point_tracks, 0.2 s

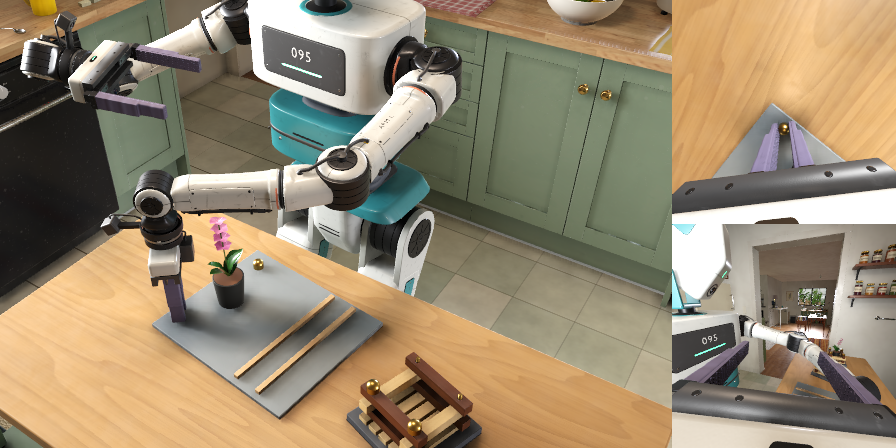R -269 -232 1228, 96 22 -18, -28 69 -67, 128. L -286 156 1317, 1 79 61, -13 -61 78, 19. Base. Camera 952, -1 -79 -61
0: (111.8, 73.3, 1.249)
1: (193.9, 62.3, 1.277)
2: (156.8, 111.8, 1.179)
10: (167.4, 258.6, 1.244)
11: (177.8, 301.4, 1.333)
12: (177.0, 316.4, 1.302)
base: (0.000, 0.000, 0.000)

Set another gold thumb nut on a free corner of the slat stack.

0: (112.0, 73.3, 1.249)
1: (194.1, 62.2, 1.277)
2: (157.0, 111.8, 1.179)
10: (167.1, 256.5, 1.241)
11: (177.3, 303.2, 1.322)
12: (176.8, 310.9, 1.307)
